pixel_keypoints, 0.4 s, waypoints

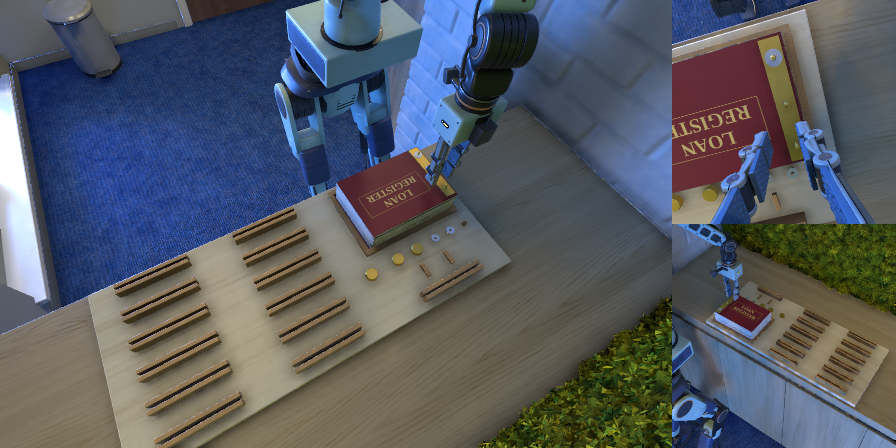R 214 -108 715, -3 49 87, 87 -41 26, 29. Base. Camera 687, 3 -49 -87

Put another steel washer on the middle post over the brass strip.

R644422473612484476631470477
